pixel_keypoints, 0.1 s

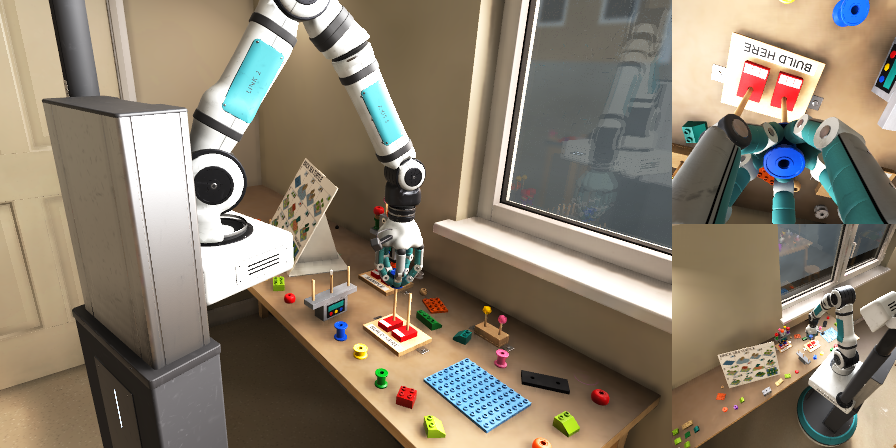R 141 126 1037, -2 94 35, 4 -35 93, 14, tips 0 -14 146, 13 -4 147, 9 13 146, -10 13 147, -14 -5 146. Base. Camera 619, 1 -94 -35

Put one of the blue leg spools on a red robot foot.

R563511502559585508559579495t500516491i476508484m487483486r515480484l522508485
